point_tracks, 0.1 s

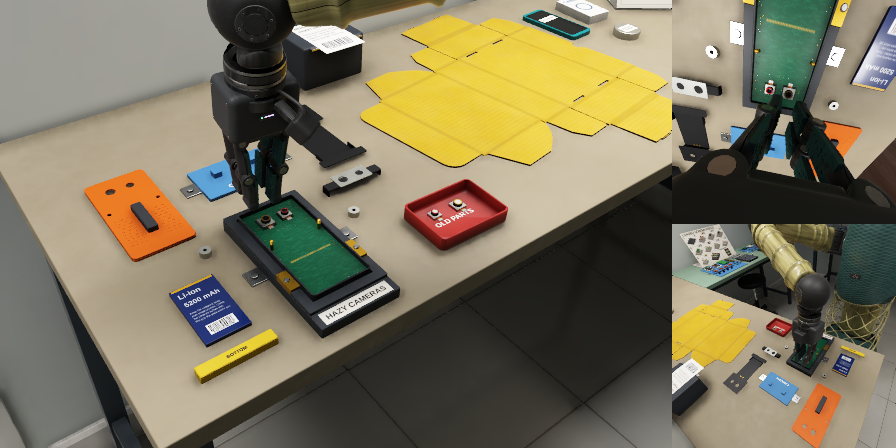R -94 -49 785, -8 69 72, -86 32 -40, 16. Base. Camera 536, 1 -77 -64
0: (254.5, 98.3, 0.699)
1: (269.3, 177.1, 0.792)
2: (241.5, 186.2, 0.778)
base: (0.000, 0.000, 0.000)

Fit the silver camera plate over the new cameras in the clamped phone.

0: (257.1, 96.6, 0.700)
1: (279.7, 173.5, 0.797)
2: (236.7, 186.3, 0.777)
